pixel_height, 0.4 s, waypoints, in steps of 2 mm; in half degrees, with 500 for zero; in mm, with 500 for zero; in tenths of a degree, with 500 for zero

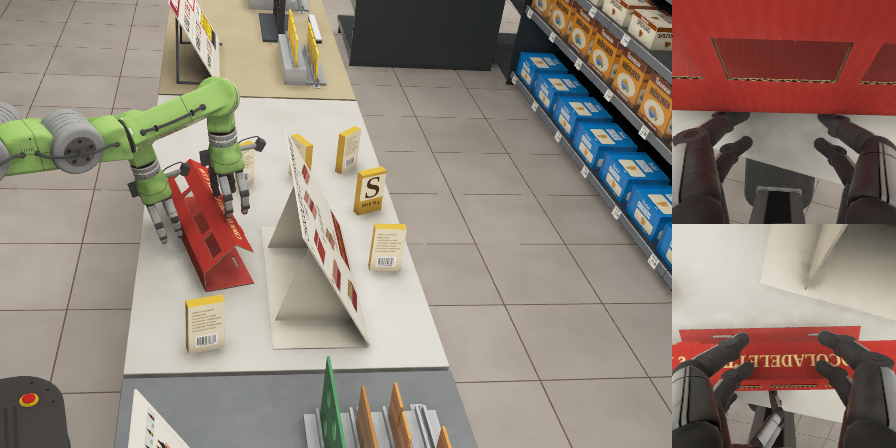R -146 944 1493, 11 99 5, 40 0 -92, 72, tips 19 -44 146, 18 44 147, -18 44 147, -18 -44 146. L -290 1035 1509, 23 97 10, 40 0 -92, 72, tips 18 43 146, 18 -45 146, -18 -44 146, -18 44 146. Base. Camera 1864, 5 55 83, 100 -9 0

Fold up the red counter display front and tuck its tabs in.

R233209446498500505501t500500500i500500500m500500500r500498500 L168225413495501509498t501503501i500505500m500500500r500500501 B500500500
